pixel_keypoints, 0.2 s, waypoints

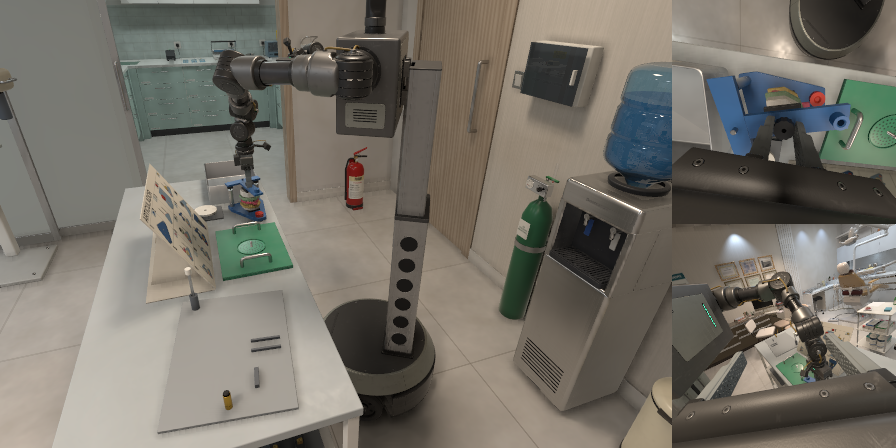R -204 -603 1576, -20 54 -82, -98 -8 18, 110. L -337 -160 1559, 0 88 48, 24 47 -85, 27. Base. Camera 749, 0 -88 -48

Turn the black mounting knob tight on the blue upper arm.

R456260500 L409393500413441496412433503 B500500500
